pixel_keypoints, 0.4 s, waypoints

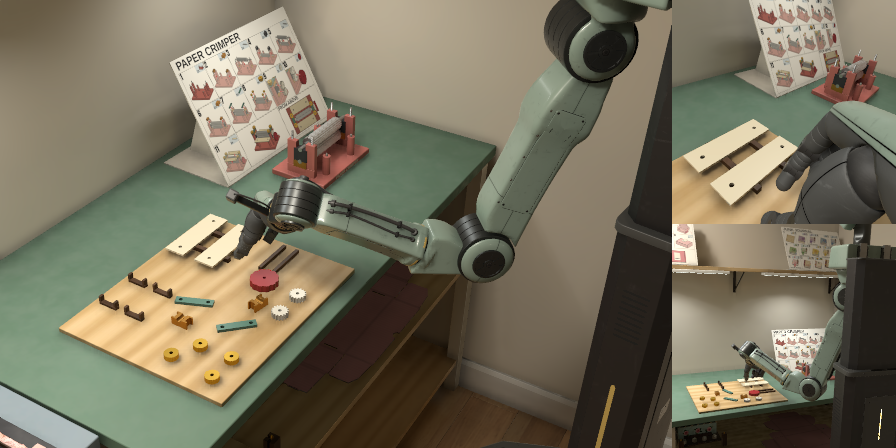R -174 37 1758, -49 66 57, 13 -59 80, 12, tips 20 34 148, 21 78 149, 8 52 89, -13 49 79. Base. Camera 1099, 3 -83 -55

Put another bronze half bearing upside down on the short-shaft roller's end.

R406570419367625429379608431t500498500i500502500m500501500r500500501 B500500500
